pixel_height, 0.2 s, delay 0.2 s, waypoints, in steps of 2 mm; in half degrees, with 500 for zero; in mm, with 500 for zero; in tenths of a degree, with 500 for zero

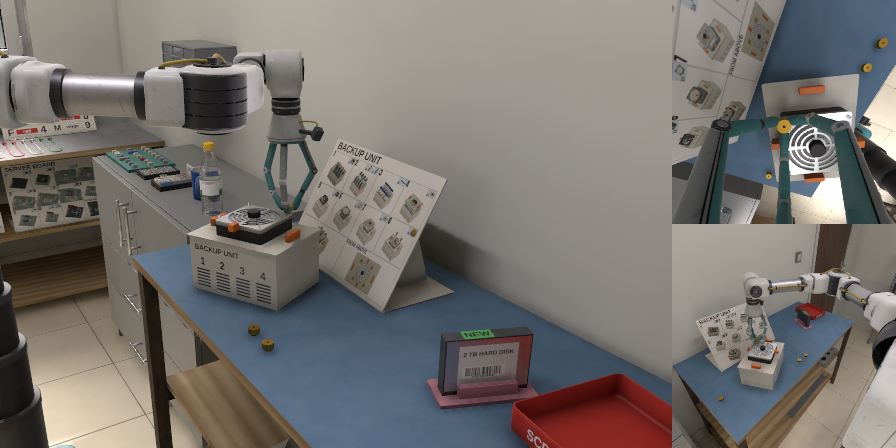R -102 462 1367, 0 100 0, -91 0 -41, 16, tips 0 -14 198, 13 6 199, -12 7 198. Base. Camera 1463, 0 35 94, 100 -1 0

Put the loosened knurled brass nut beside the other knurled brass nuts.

R287203502500392499485t500511496i480489492m516493494 B500500500
